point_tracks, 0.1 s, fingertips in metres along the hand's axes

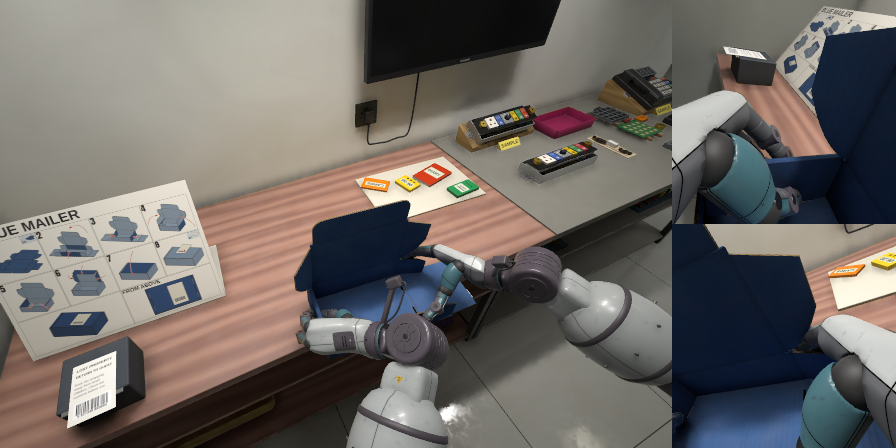R 173 142 759, -77 58 27, -21 -62 75, 119, tips 20 -28 143, 30 141 146, 6 141 148. L -41 208 722, -28 4 96, 94 -20 28, 10, tips 23 -40 152, 33 -71 155, 5 -70 156. Base. Camera 697, -4 -72 -69
0: (454.3, 255.6, 0.726)
1: (421.9, 309.1, 0.706)
2: (398.8, 263.0, 0.811)
3 thumb: (0.020, -0.028, 0.143)
4 index: (0.030, 0.141, 0.146)
5 middle: (0.006, 0.141, 0.148)
10: (331.4, 332.5, 0.607)
11: (323.1, 315.1, 0.727)
12: (310.1, 319.0, 0.718)
13 thumb: (0.023, -0.040, 0.152)
14 index: (0.033, -0.071, 0.155)
15 middle: (0.005, -0.070, 0.156)
base: (0.000, 0.000, 0.000)

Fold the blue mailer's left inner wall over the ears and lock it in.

0: (454.3, 255.6, 0.726)
1: (422.3, 309.4, 0.707)
2: (398.9, 263.3, 0.811)
3 thumb: (0.019, -0.026, 0.144)
4 index: (0.030, 0.138, 0.148)
5 middle: (0.006, 0.137, 0.149)
10: (329.1, 327.1, 0.582)
11: (329.2, 313.1, 0.705)
12: (305.2, 318.5, 0.692)
13 thumb: (0.023, -0.027, 0.152)
14 index: (0.033, -0.085, 0.155)
15 middle: (0.005, -0.085, 0.154)
